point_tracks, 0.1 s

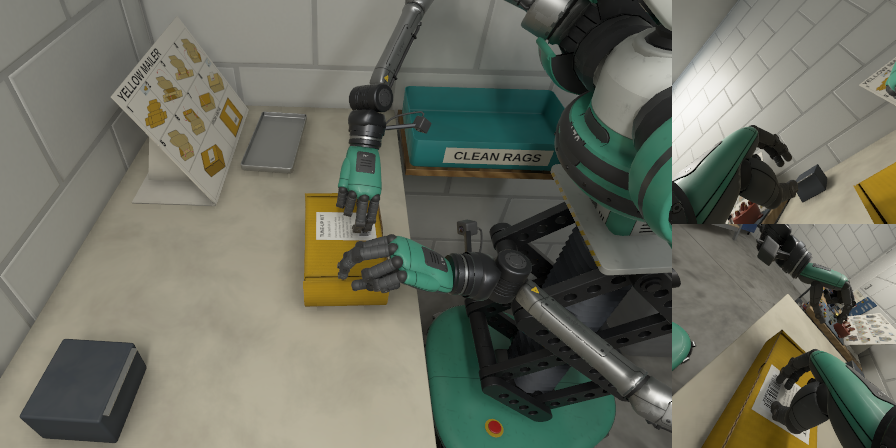R 47 -11 854, -16 72 67, 0 68 -73, 25, tips 16 29 123, 24 70 126, 6 69 125, -10 40 66, -21 39 59. L 26 77 653, -87 38 32, 49 61 62, 26, tips 15 -26 125, 23 -67 125, 6 -67 125, -10 -40 66, -21 -39 60. Base. Camera 670, 2 -72 -69
0: (372.8, 166.6, 0.773)
1: (358.9, 209.4, 0.870)
2: (360.0, 225.2, 0.837)
3: (0.016, 0.029, 0.123)
4: (0.024, 0.070, 0.126)
5: (0.006, 0.069, 0.125)
6: (-0.010, 0.040, 0.066)
7: (-0.021, 0.039, 0.059)
10: (428.8, 245.2, 0.615)
11: (359.7, 283.3, 0.667)
12: (345.0, 266.4, 0.638)
13: (0.015, -0.026, 0.125)
14: (0.023, -0.067, 0.125)
15: (0.006, -0.067, 0.125)
16: (-0.010, -0.040, 0.066)
17: (-0.021, -0.039, 0.060)
base: (0.000, 0.000, 0.000)

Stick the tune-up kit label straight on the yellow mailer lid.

0: (379.5, 170.9, 0.780)
1: (364.8, 212.2, 0.878)
2: (366.2, 229.0, 0.843)
3: (0.015, 0.025, 0.124)
4: (0.024, 0.069, 0.125)
5: (0.006, 0.070, 0.125)
10: (429.5, 245.0, 0.614)
11: (360.1, 283.0, 0.666)
12: (345.6, 266.2, 0.638)
15: (0.006, -0.068, 0.125)
